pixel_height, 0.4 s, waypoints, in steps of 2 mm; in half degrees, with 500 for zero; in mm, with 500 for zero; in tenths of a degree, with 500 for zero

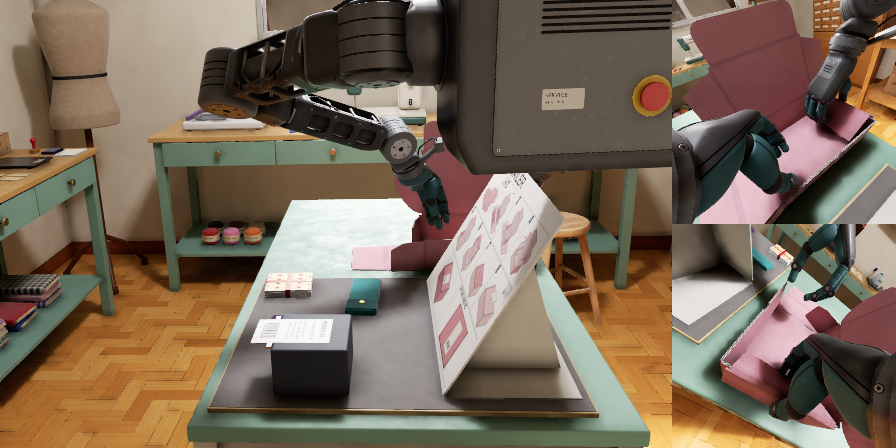R 384 494 1410, 19 98 1, -98 19 10, 43, tips 14 16 125, 21 74 125, 4 75 124, -13 72 122. L 207 437 1362, 29 94 -18, -32 -8 -95, 34, tips 15 -22 124, 21 -72 125, 4 -71 125, -13 -72 122. Base. Camera 1362, -1 31 95, 100 3 0

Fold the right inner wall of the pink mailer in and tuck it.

R523243425497501495485t501512499i500495499m500496502r500497500 L436217462517529512501t500500500i499500500m500500500r500500500 B500500500
